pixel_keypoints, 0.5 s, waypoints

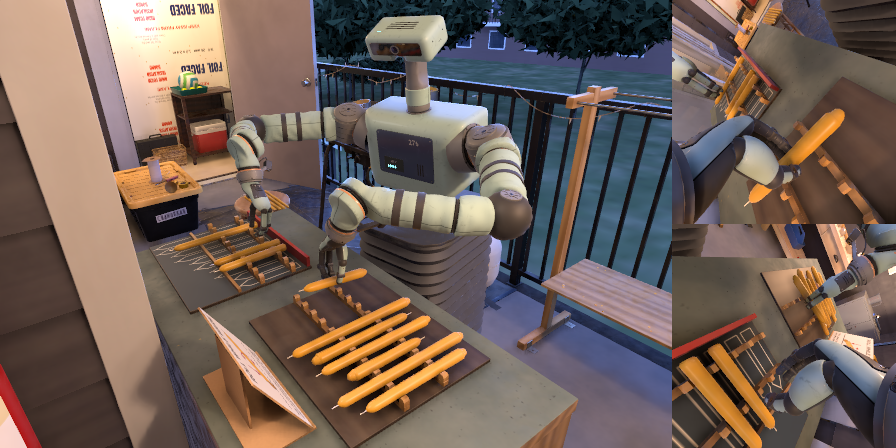R -201 10 1121, -27 85 46, 61 52 -60, 27, tips 12 20 104, 18 59 106, 4 60 105. L -2 119 971, 8 98 16, 60 8 -80, 15, tips 12 -25 104, 17 -52 105, 4 -53 105. Base. Camera 1468, -4 -90 -44

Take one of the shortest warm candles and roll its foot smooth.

R476451443451507439465527435t500500500i500500500m500500500 L491472591484546605478542589t502482493i500513495m500506498 B500500500
